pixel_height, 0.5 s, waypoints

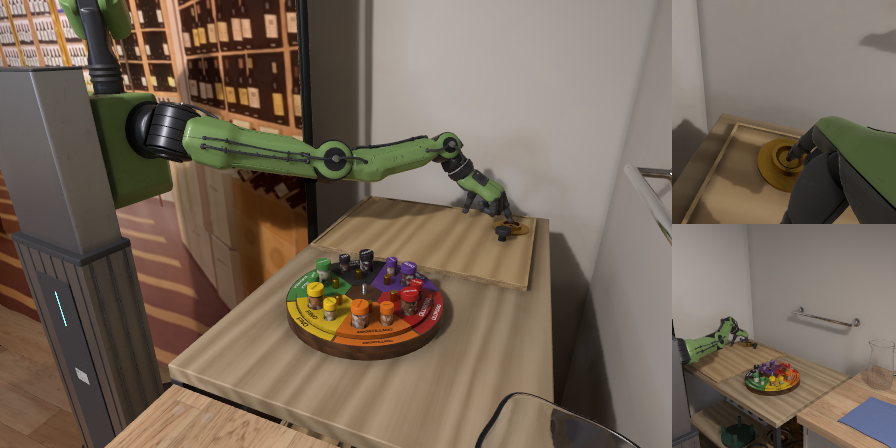R 389 408 1027, 20 94 27, 80 0 -60, 71, tips 15 -13 123, 15 104 124, 7 43 74, -10 40 66. Base. Camera 444, -1 38 92, 100 2 0

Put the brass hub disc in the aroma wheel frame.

R486217027500500500499t500500500i500502499m500500500r500500500 B500500500
